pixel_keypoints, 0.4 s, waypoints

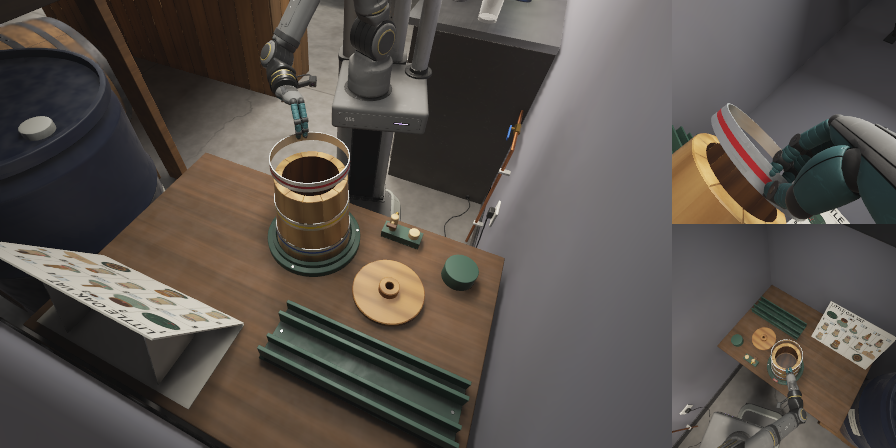R -77 -201 806, 16 97 20, 20 17 -96, 1, tips 12 34 103, 20 47 104, 5 47 105. Base. Camera 1557, 2 -63 -78

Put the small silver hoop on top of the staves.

R456281481465367492466367501t502515494i499493497m500492496 B499499500
